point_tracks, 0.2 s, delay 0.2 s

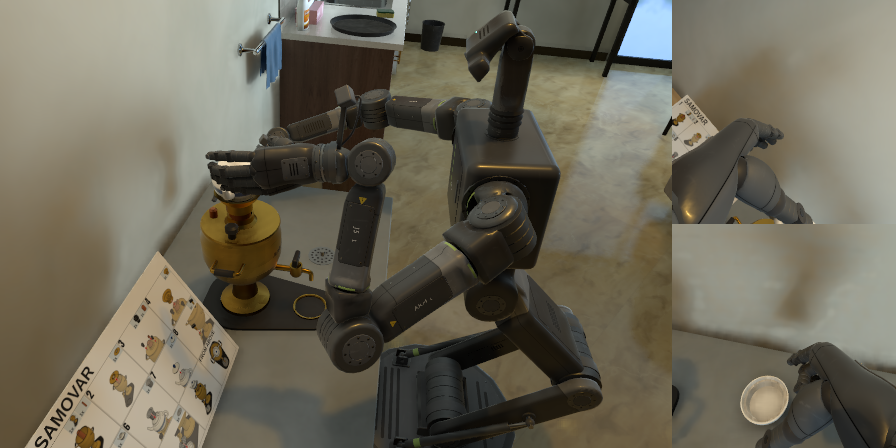R -297 -69 1449, -12 99 -4, -99 -12 6, 72, tips 15 -12 123, 15 105 124, 6 43 74, -10 40 66, -22 39 59. L -153 -124 830, -66 -27 70, 74 -36 57, 96, tips 15 12 123, 21 -106 124, 4 -106 125, -13 -107 122, -28 -104 102. Base. Camera 921, 6 -80 -60
0: (238.3, 158.8, 1.454)
1: (248.5, 201.2, 1.446)
2: (217.7, 197.7, 1.452)
3: (0.015, -0.012, 0.123)
4: (0.015, 0.105, 0.124)
5: (0.006, 0.043, 0.074)
6: (-0.010, 0.040, 0.066)
7: (-0.022, 0.039, 0.059)
10: (286.0, 162.3, 0.746)
11: (271.5, 139.7, 0.863)
12: (212.6, 158.9, 0.797)
13: (0.015, 0.012, 0.123)
14: (0.021, -0.106, 0.124)
15: (0.004, -0.106, 0.125)
16: (-0.013, -0.107, 0.122)
17: (-0.028, -0.104, 0.102)
base: (0.000, 0.000, 0.000)

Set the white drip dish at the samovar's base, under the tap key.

0: (234.8, 159.0, 1.470)
1: (244.8, 201.0, 1.463)
2: (214.4, 197.4, 1.468)
5: (0.006, 0.044, 0.073)
10: (286.2, 162.6, 0.746)
11: (271.7, 139.8, 0.862)
12: (212.7, 159.1, 0.797)
